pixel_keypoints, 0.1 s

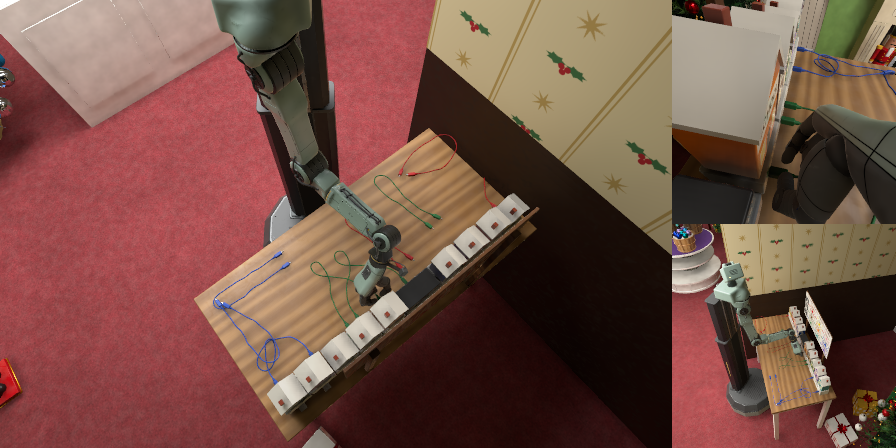R 147 255 1450, 39 58 71, -85 53 4, 5, tips 18 39 128, 24 71 131, 8 54 76, -13 51 68. Base. Camera 1485, -4 -38 -92

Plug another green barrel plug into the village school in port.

R524581487540602491531611490t503496500i499507500m500499507r500499506 B500500500
